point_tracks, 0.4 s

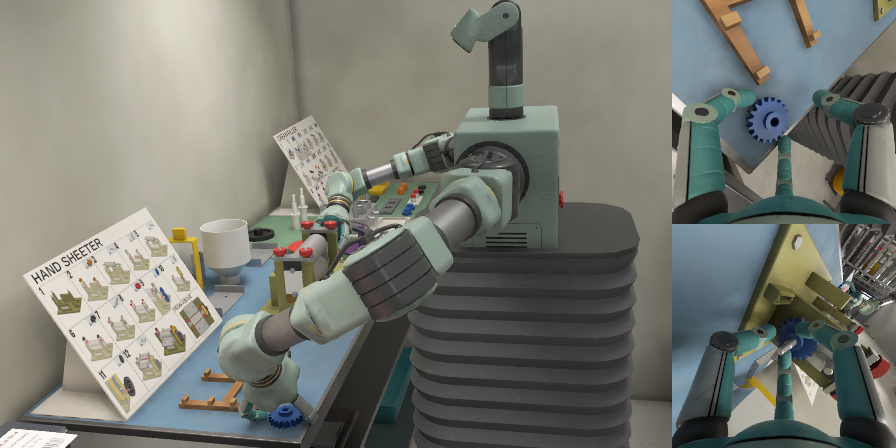R -22 81 1898, -18 75 -63, -20 -66 -73, 29, tips 0 -19 146, 21 12 147, -21 13 146. L -83 298 1288, 18 52 84, 9 -85 51, 73, tips 0 45 146, 39 -22 146, -39 -22 147. Base. Camera 669, -7 -96 -28
0: (334.6, 219.3, 1.974)
1: (328.1, 262.0, 1.916)
2: (324.0, 249.6, 1.881)
3: (0.000, -0.019, 0.146)
4: (0.021, 0.012, 0.147)
5: (-0.021, 0.013, 0.146)
10: (267.2, 375.9, 1.188)
11: (288.6, 374.5, 1.312)
12: (281.7, 428.8, 1.265)
13: (0.000, 0.045, 0.146)
14: (0.039, -0.022, 0.146)
15: (-0.039, -0.022, 0.147)
base: (0.000, 0.000, 0.000)

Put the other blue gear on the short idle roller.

0: (334.0, 219.9, 1.970)
1: (327.8, 263.6, 1.915)
2: (323.1, 249.3, 1.873)
4: (0.025, 0.017, 0.149)
5: (-0.024, 0.017, 0.148)
10: (267.2, 376.6, 1.188)
11: (287.3, 384.8, 1.303)
12: (282.9, 419.2, 1.273)
13: (0.000, 0.019, 0.146)
14: (0.027, -0.016, 0.147)
15: (-0.026, -0.016, 0.147)
